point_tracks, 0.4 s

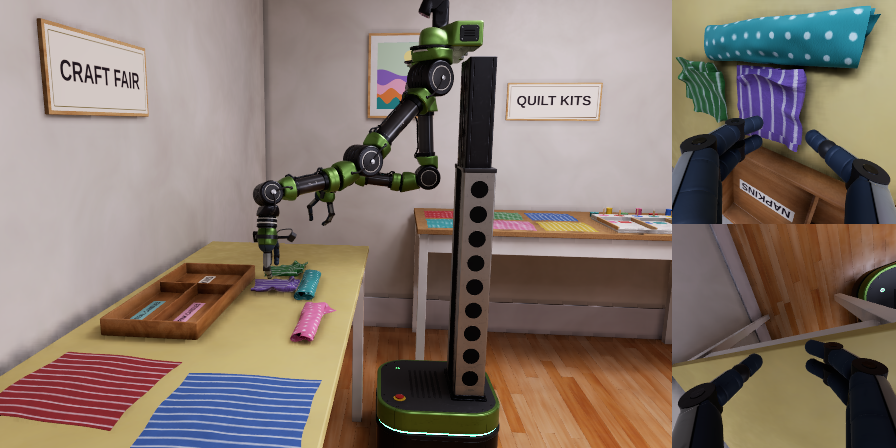R -78 -18 2431, -27 94 19, 91 31 -27, 47, tips 0 -32 146, 12 31 146, -12 31 146. L -200 134 1706, 3 82 58, -6 58 -81, 46, tips 0 32 145, 12 -31 146, -12 -31 147. Base. Camera 1326, 1 -98 -18
0: (324.5, 192.8, 2.408)
1: (310.5, 216.6, 2.440)
2: (324.2, 221.3, 2.422)
3: (0.000, -0.032, 0.146)
4: (0.012, 0.031, 0.146)
5: (-0.012, 0.031, 0.146)
10: (266.4, 235.1, 1.637)
11: (268.5, 273.4, 1.679)
12: (271.9, 259.7, 1.733)
13: (0.000, 0.032, 0.145)
14: (0.012, -0.031, 0.146)
15: (-0.012, -0.031, 0.147)
base: (0.000, 0.000, 0.000)

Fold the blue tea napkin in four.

0: (324.4, 192.8, 2.398)
1: (310.8, 217.0, 2.429)
2: (324.7, 221.4, 2.412)
3: (0.000, -0.033, 0.145)
4: (0.012, 0.032, 0.146)
5: (-0.012, 0.031, 0.147)
10: (270.4, 230.1, 1.673)
11: (270.8, 268.6, 1.708)
12: (276.7, 256.3, 1.763)
13: (0.000, 0.033, 0.145)
14: (0.012, -0.032, 0.146)
15: (-0.012, -0.031, 0.146)
